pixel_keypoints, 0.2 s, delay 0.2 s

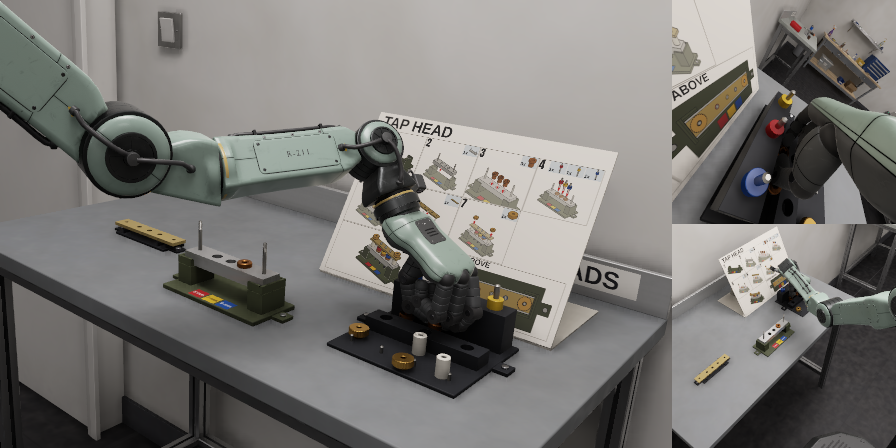R 139 145 1028, -6 95 29, 72 24 -64, 6, tips 22 37 129, 24 72 131, 8 52 82, -13 49 73. Camera 453, 6 -95 -29

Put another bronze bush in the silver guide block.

R608523498594642496605648500t501510496i502490496m500501497r500501497
